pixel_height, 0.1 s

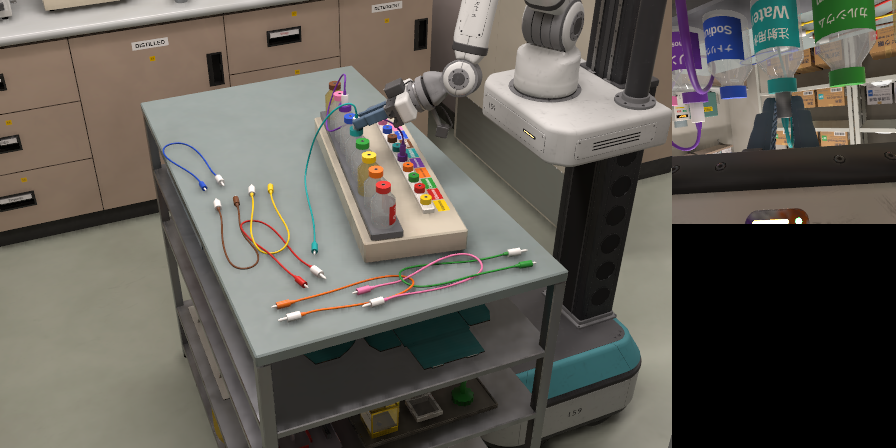R 30 758 1532, -88 45 13, -16 -1 -99, 14. Base. Camera 924, -1 55 84, 100 3 0

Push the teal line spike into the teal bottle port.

R359121163500500498486 B500500500
